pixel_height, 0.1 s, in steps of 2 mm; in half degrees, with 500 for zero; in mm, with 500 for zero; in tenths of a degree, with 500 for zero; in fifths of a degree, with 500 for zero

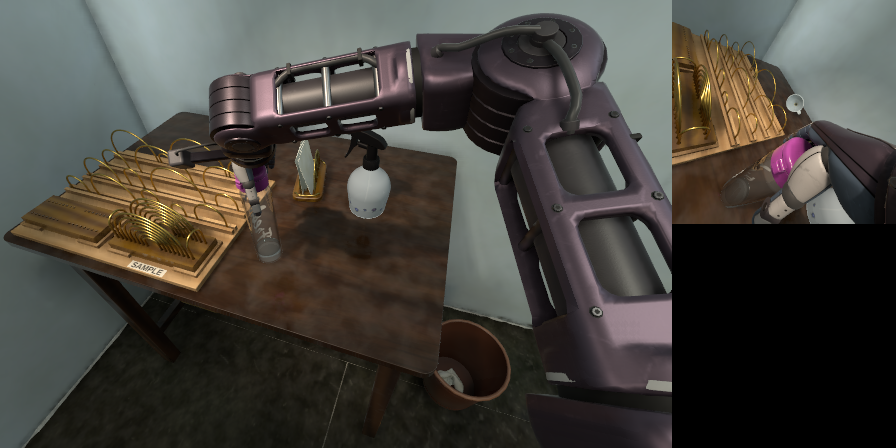R -136 332 401, 0 100 0, -26 0 97, 81, tips 12 -8 104, 17 86 105, 4 86 105, -10 86 102, -24 84 88. Base. Head -12 46. Camera 1244, 0 72 70, 100 0 0

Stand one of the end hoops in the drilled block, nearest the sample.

R251184461t500500500i500500501m500500500r500500500l500502499 B500500500 E500500
